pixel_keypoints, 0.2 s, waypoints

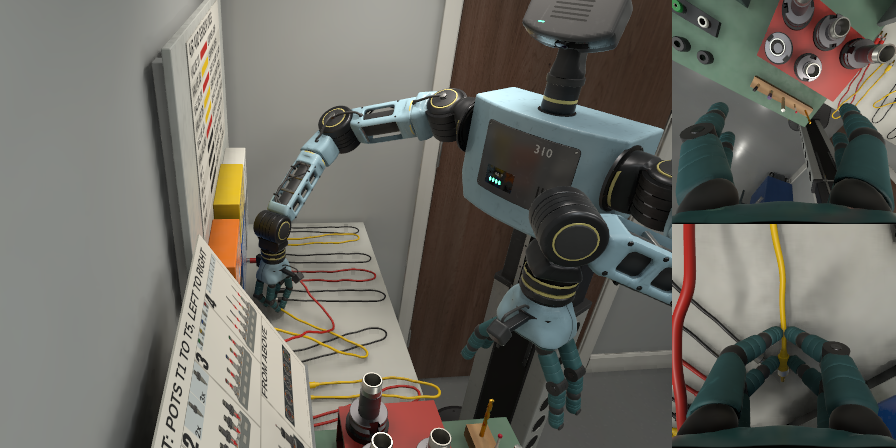R -156 199 1274, -4 87 48, -59 37 -71, 0, tips 19 -8 132, 19 8 132, -19 11 132, -19 -12 131. L 232 193 638, -5 87 50, -60 -42 68, 112, tips 19 66 131, 19 -66 131, -19 -66 131, -19 66 131. Base. Camera 1646, 5 -87 -49

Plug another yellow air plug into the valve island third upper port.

R437564507440621504436625509t500513493i500482490m500482491r500518492 L705614499 B500500500
